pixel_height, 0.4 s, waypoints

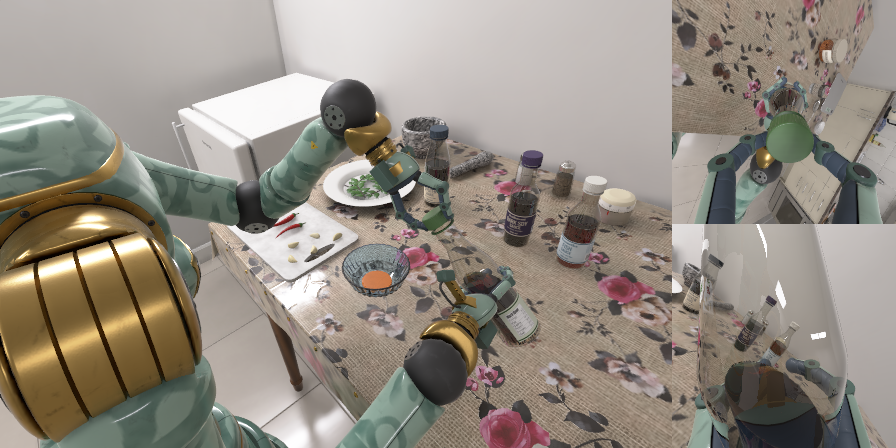R 173 370 374, 63 -6 77, 57 -64 -52, 11, tips 0 -15 93, 0 6 93. L 89 290 391, 54 77 -36, 70 -64 -32, 25, tips 0 22 95, 0 -14 96. Camera 542, -7 58 81, 99 11 0

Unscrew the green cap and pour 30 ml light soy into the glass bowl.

R496270172500500500489t500524485i500478489 L432219254444421537486t500473488i500537471
